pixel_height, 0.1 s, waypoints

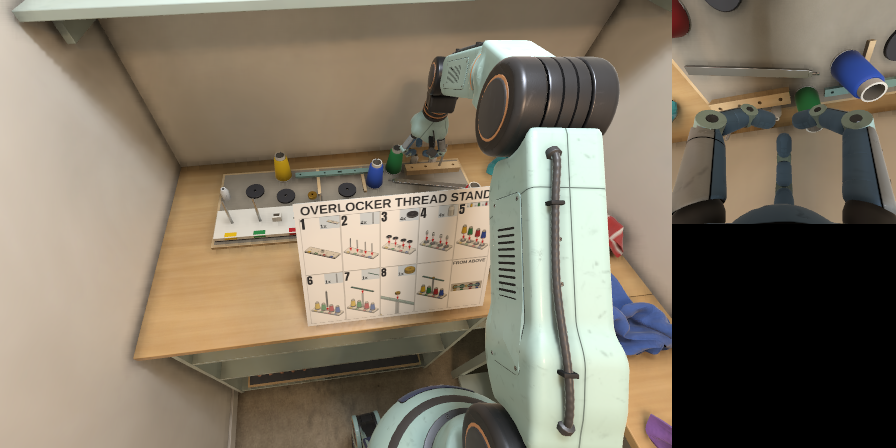R 234 573 667, 0 98 22, -82 -13 56, 22, tips 0 -19 133, 16 9 132, -16 10 133. Base. Camera 707, 0 81 58, 100 0 0

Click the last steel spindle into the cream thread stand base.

R437143134503519502499t500500500i500500500m500500500 B500500500
